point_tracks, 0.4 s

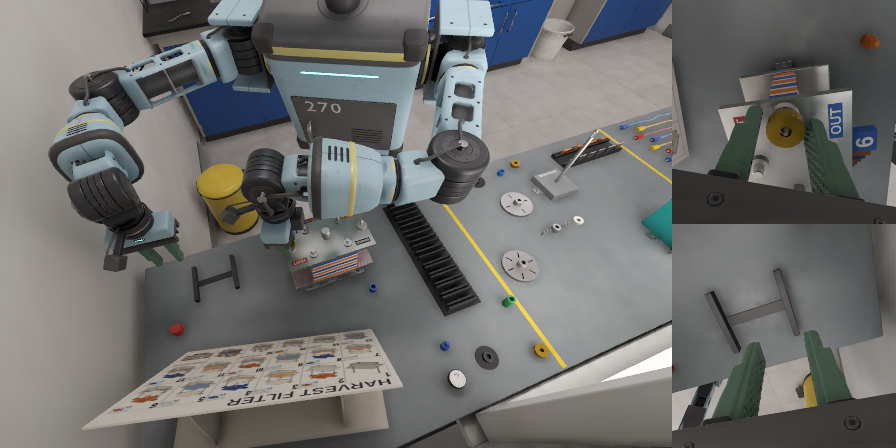R -361 72 658, 4 58 82, -96 23 -12, 33. L -103 44 664, 5 57 82, 4 -82 57, 35. Base. Camera 726, -4 -57 -82
0: (135.7, 224.7, 0.560)
1: (180.0, 253.5, 0.661)
2: (154.7, 259.5, 0.655)
10: (276.1, 209.8, 0.565)
11: (289.2, 232.6, 0.679)
12: (285.9, 254.4, 0.648)
base: (0.000, 0.000, 0.000)

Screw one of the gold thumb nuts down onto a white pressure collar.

0: (135.8, 224.8, 0.560)
1: (180.1, 253.5, 0.662)
2: (154.8, 259.6, 0.655)
10: (276.0, 209.9, 0.565)
11: (278.7, 236.4, 0.675)
12: (296.5, 250.0, 0.653)
